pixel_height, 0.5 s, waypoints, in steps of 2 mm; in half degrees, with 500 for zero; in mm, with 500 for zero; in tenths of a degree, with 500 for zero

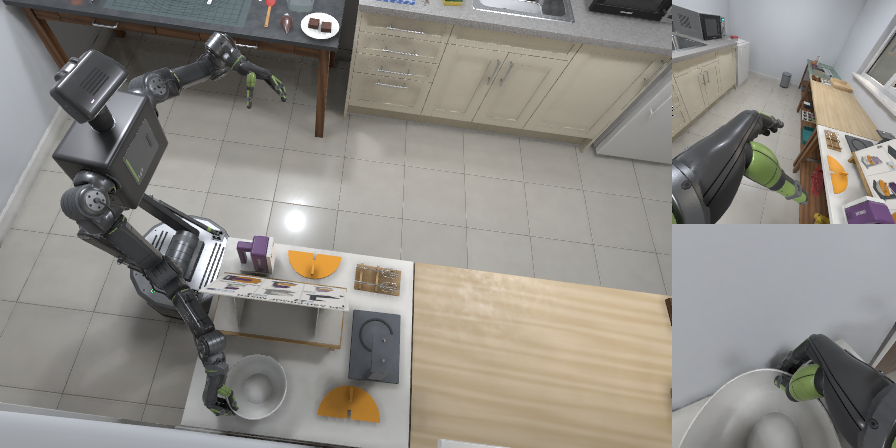R -202 1430 90, 63 65 -42, -64 13 -75, 0, tips 16 41 123, 21 53 126, 5 52 124, -13 48 122, -28 50 109. L -145 1078 998, 27 63 -73, -94 1 -33, 96, tips 15 12 123, 21 -106 124, 4 -106 125, -13 -107 122, -28 -104 102. Base. Camera 2295, 7 89 46, 100 -8 0

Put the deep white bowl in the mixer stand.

R230408440500497500500t506541474i497472485m500490495r501494497l501499500 L266100609 B500500500
